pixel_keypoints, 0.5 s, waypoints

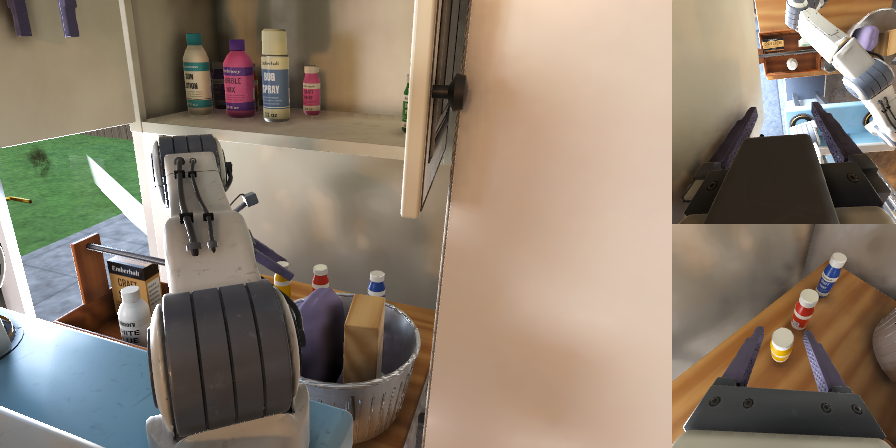R -112 94 1037, 71 53 47, 31 36 -88, 58. L -401 -272 665, -1 93 37, 93 15 -34, 80. Camera 1574, 1 -93 -37

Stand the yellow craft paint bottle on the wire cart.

R391503474434535477441558475 L192100499
